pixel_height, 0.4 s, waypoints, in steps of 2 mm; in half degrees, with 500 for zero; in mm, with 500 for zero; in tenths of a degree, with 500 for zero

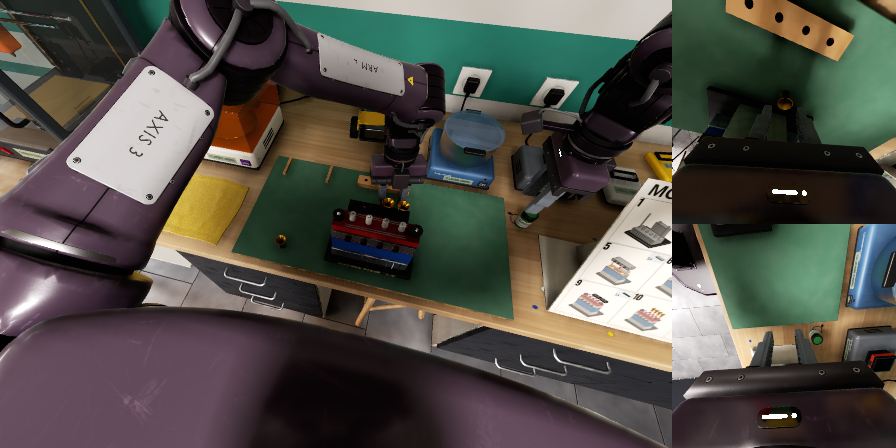R 357 399 290, 0 100 0, 24 0 97, 30. L 129 526 370, 0 97 -24, 100 0 2, 35. Base. Camera 1355, 0 86 51, 100 0 0

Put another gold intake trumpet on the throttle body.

R532198478 L389208401500500500500 B500500500
